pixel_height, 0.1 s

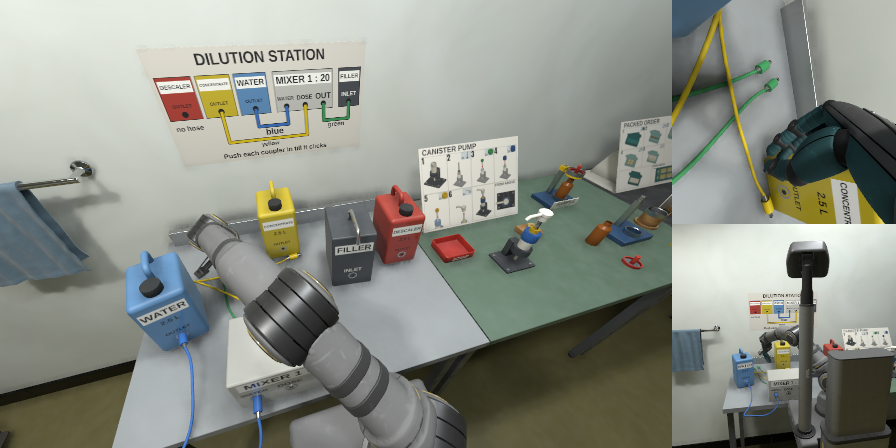R -255 548 488, 38 91 14, -60 13 79, 4, tips 13 30 105, 20 45 106, 6 48 105. Base. Camera 658, 0 65 76, 100 0 0

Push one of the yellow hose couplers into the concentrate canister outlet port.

R248252084512519509496t500505500i500498500m500495500 B500500500
